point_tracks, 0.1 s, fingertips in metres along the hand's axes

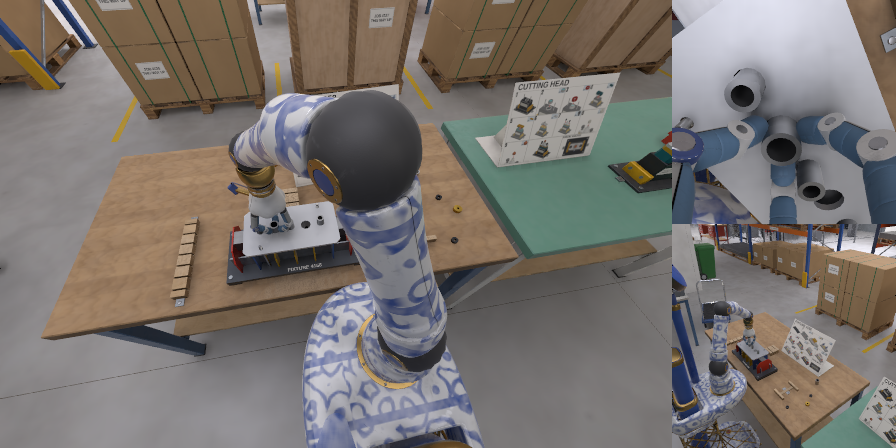R -165 5 673, -1 57 82, 77 -53 37, 20, tips 0 -21 146, 16 9 146, -14 7 146. Base. Camera 714, 0 -55 -83
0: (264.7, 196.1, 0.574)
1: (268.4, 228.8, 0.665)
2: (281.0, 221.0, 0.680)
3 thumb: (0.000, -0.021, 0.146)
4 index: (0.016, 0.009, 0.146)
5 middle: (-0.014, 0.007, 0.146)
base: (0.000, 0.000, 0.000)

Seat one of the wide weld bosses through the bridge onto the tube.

0: (264.5, 195.9, 0.573)
1: (268.1, 228.8, 0.665)
2: (281.2, 220.7, 0.680)
3 thumb: (0.000, -0.022, 0.146)
4 index: (0.017, 0.009, 0.146)
5 middle: (-0.015, 0.008, 0.146)
